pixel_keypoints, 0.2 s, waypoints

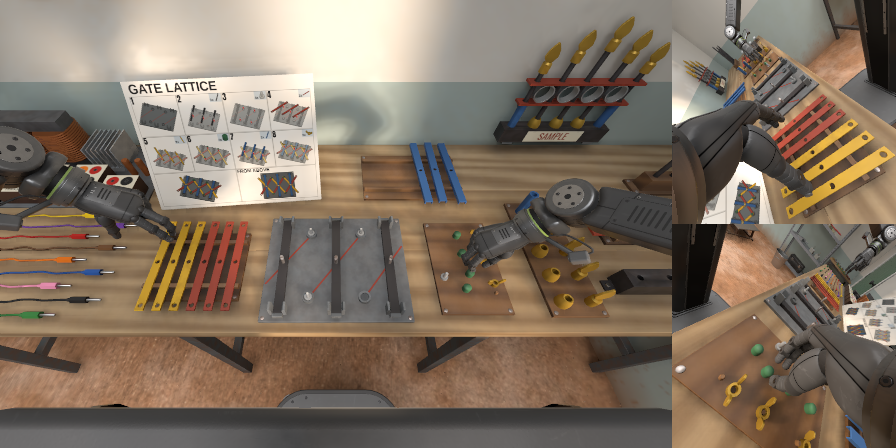R 304 86 605, 0 57 82, -99 9 -6, 16, tips 13 25 105, 20 54 105, 5 54 105, -8 34 55, -18 33 50. L -361 20 533, 0 57 82, -100 0 0, 81, tips 13 11 103, 20 -89 104, 5 -90 105, -8 -33 56, -18 -33 50. Base. Head 0 55. Camera 597, 0 -57 -82

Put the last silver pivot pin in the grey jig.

R643518484629563486609563489t500500500i500500500m500500500r500500500l500500500 L264451501t500500500i500500500r500500501l500500500 B500500500
